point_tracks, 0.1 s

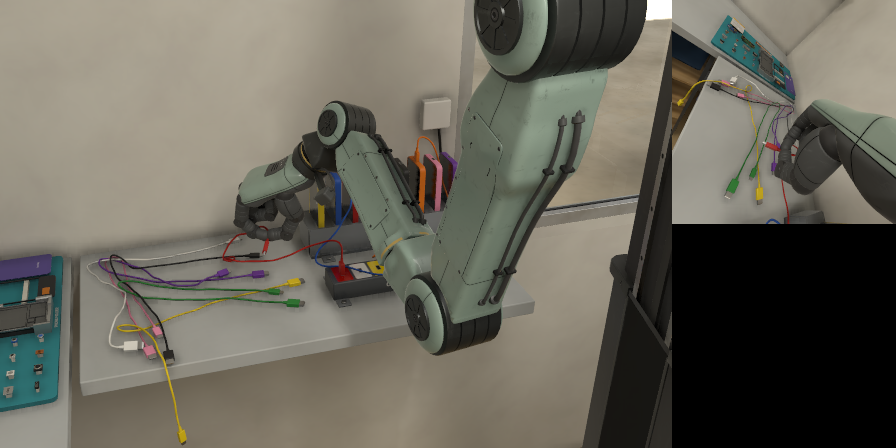R -114 24 1305, -2 75 66, -98 -14 13, 0, tips 22 49 129, 25 62 131, 8 54 76, -14 52 67. Camera 1612, -1 -88 -47
0: (264.6, 181.2, 1.226)
1: (273.1, 238.3, 1.304)
2: (261.6, 236.5, 1.307)
3: (0.022, 0.049, 0.129)
4: (0.025, 0.062, 0.131)
5: (0.008, 0.054, 0.076)
6: (-0.014, 0.052, 0.067)

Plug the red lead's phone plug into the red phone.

0: (278.3, 153.8, 1.229)
1: (286.4, 204.2, 1.321)
2: (275.0, 202.5, 1.323)
3: (0.027, 0.077, 0.107)
4: (0.032, 0.034, 0.107)
